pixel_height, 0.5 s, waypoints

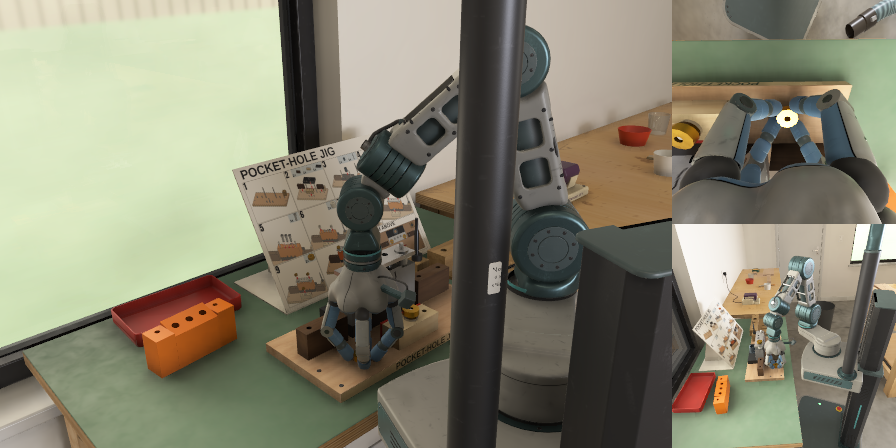R 25 591 900, 0 100 0, -100 0 8, 24, tips 0 -17 157, 23 0 157, 0 26 157, -19 0 158. Base. Camera 609, -1 37 93, 100 4 0

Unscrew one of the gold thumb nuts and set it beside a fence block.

R364348022500500500511t500491500i507500500m500507500r491500500 B500500500
